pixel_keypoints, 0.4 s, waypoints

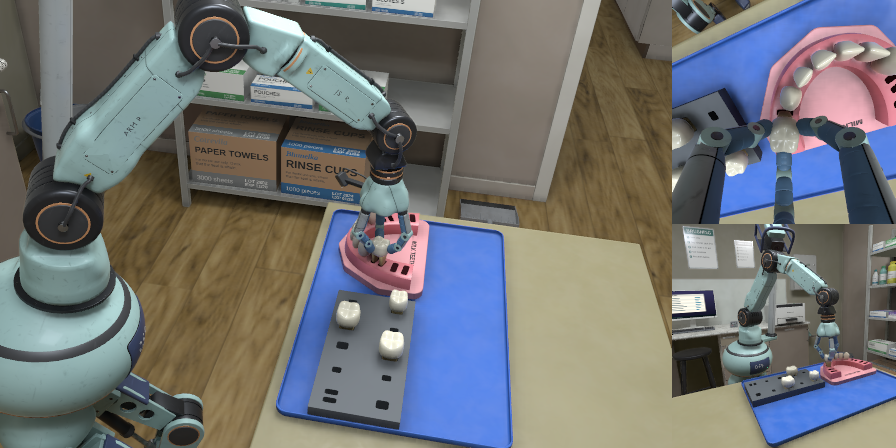R 85 36 1332, -3 81 59, 87 -27 42, 29, tips 0 -21 146, 20 11 146, -20 11 146. Base. Camera 905, 5 -81 -59

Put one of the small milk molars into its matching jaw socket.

R548462509534542510550534506t500520490i475485485m524486486
